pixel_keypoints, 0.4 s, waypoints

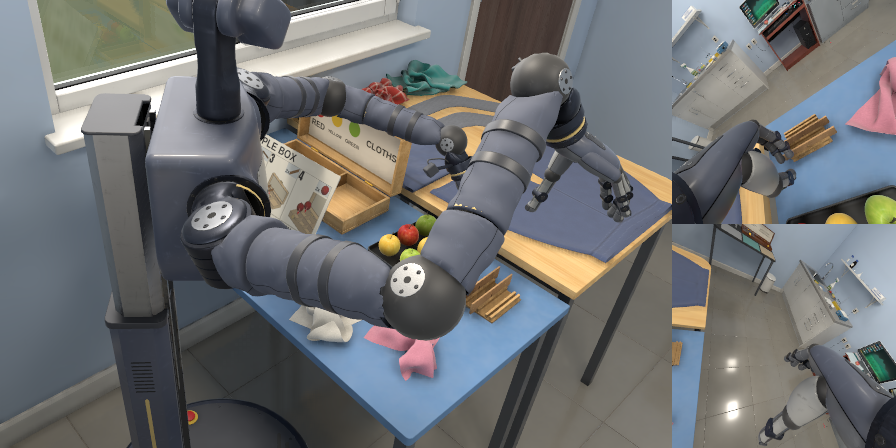R 343 -28 952, -7 80 60, 99 0 11, 96, tips 15 -12 123, 21 106 124, 4 106 125, -13 107 122, -28 104 102. L 316 19 1550, -8 80 60, -74 -45 50, 15, tips 15 -32 124, 24 -61 126, 6 -62 126, -10 -40 66, -22 -40 59. Base. Camera 1061, 7 -80 -60

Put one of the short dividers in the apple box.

R758362500695470500771470500 L675513490656566493670580489t500500500i500500500m500500500r500500499l500500500
